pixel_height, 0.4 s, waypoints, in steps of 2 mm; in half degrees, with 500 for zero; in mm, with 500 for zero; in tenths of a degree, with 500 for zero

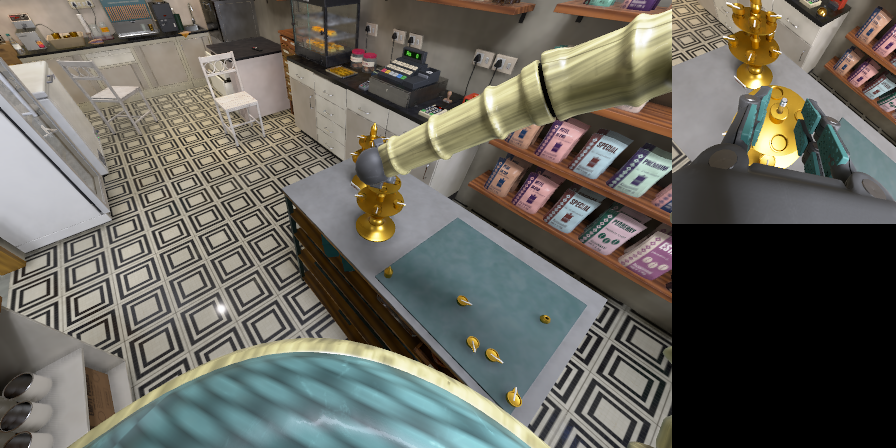R 157 494 667, 30 62 73, 93 0 -37, 42. Base. Camera 1642, 0 74 67, 100 0 0

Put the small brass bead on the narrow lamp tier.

R399179580500500500500 B500500500
